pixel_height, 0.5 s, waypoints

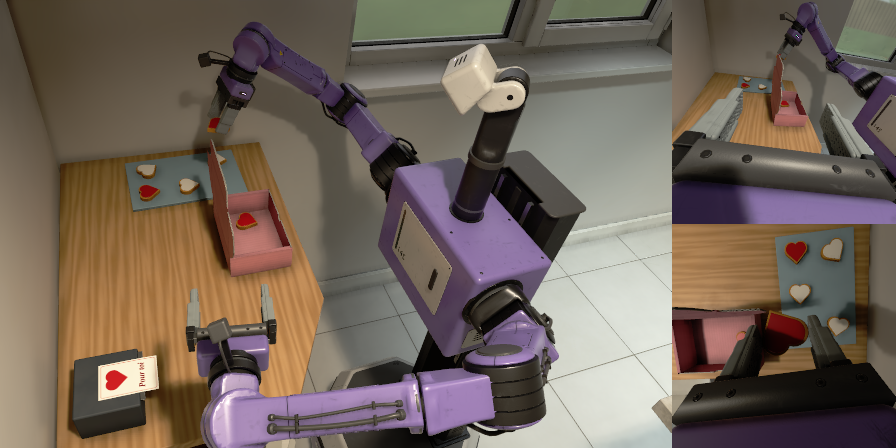R -206 737 1114, -39 90 -17, -43 -2 90, 56. L -91 657 516, -18 7 98, 98 0 18, 94. Base. Camera 971, 7 68 73, 99 -11 0

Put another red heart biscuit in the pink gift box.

R255180166500425498498 L229297314 B500500500
